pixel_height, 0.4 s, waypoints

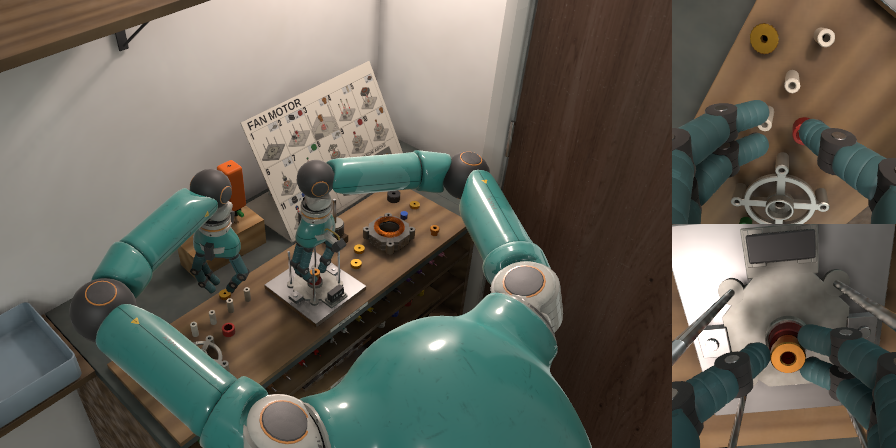R -51 978 1024, -3 100 -1, -72 -3 -69, 17, tips 0 -17 146, 12 17 146, -12 17 146. L -235 943 950, -3 100 0, 97 3 -25, 18, tips 0 18 145, 12 -17 147, -12 -17 146. Base. Camera 1046, -1 64 77, 100 1 0

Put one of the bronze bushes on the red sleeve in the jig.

R315263086499500499494t500505499i500499500m500498500 L221283104500500500501t500500500i500500500m500500500 B500500500
